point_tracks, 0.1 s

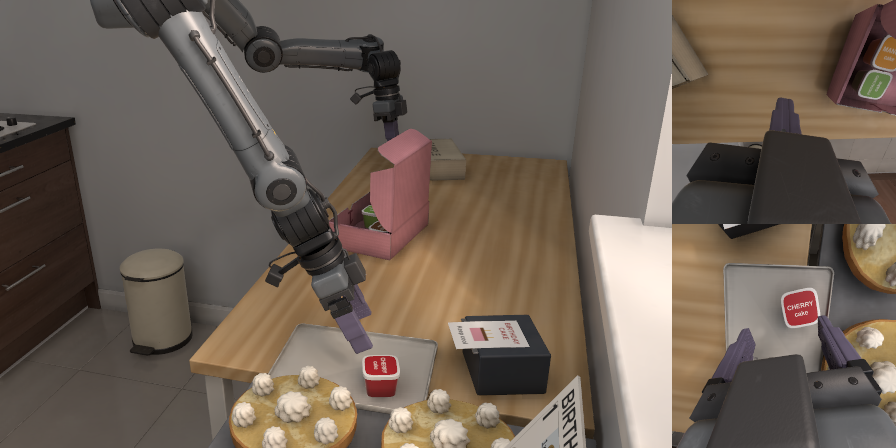R 39 161 1006, 44 83 35, -3 40 -92, 84. L 154 -216 1724, 15 93 33, -48 36 -80, 0. Base. Camera 648, -2 -92 -39
0: (326.0, 264.1, 0.964)
1: (359.8, 308.3, 1.053)
2: (360.2, 344.4, 0.958)
10: (386.7, 98.5, 1.685)
11: (390.7, 143.8, 1.716)
12: (393.7, 141.9, 1.732)
base: (0.000, 0.000, 0.000)

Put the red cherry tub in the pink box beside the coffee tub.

0: (327.8, 273.7, 0.936)
1: (361.8, 318.0, 1.026)
2: (363.8, 356.0, 0.931)
10: (386.8, 98.5, 1.685)
11: (390.7, 143.8, 1.716)
12: (393.7, 141.9, 1.732)
